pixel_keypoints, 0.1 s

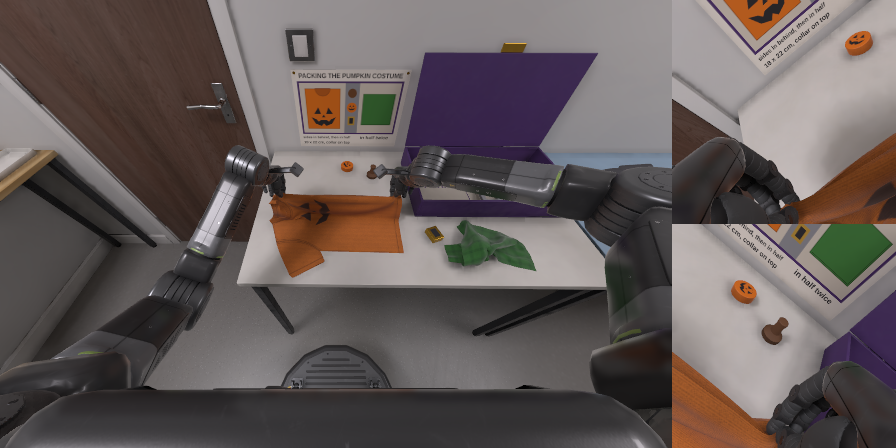R 188 -86 701, 0 61 79, 0 -79 61, 0, tips 14 54 118, 23 58 126, 4 60 126, -12 52 122, -28 54 109. L -176 -91 705, 0 61 79, 0 79 -61, 0, tips 17 -49 120, 22 -60 126, 4 -54 124, -12 -51 122, -28 -54 109. Base. Head 0 52. Camera 1420, 0 -60 -80

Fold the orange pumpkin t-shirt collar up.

R566412526558461523557454523t506524483i496476489m501485493r500500500l500500500 L437410525444459522445452522t504469480i497526488m501508496r500500500l500499500 B500500500 E501500
